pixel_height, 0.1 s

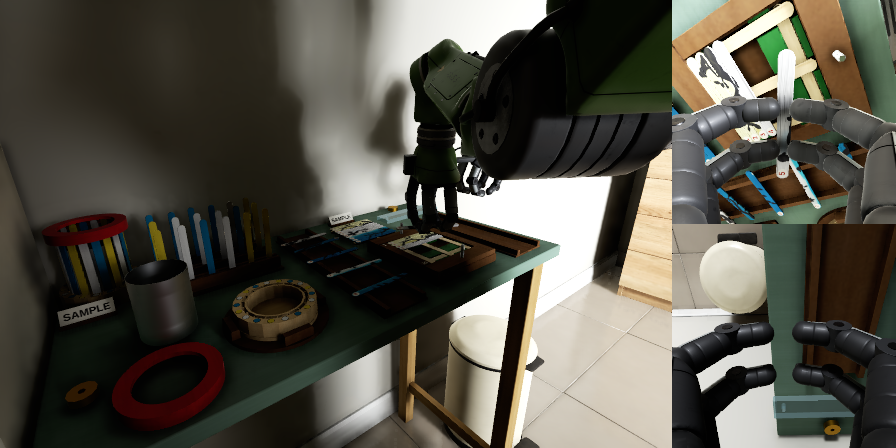R 322 210 776, 0 100 -1, -83 0 -55, 12, tips 18 -14 131, 18 14 130, -18 14 131, -18 -14 130. L 155 214 575, -1 100 10, 9 10 -99, 6, tips 18 11 130, 18 -11 130, -18 -11 130, -18 11 130. Base. Camera 280, -1 33 95, 100 4 0

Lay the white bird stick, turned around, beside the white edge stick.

R477194070500500500499t500501499i500499500m500500500r500501500 L429224067502467500494t500498499i500504498m500504498r500495498 B500500500
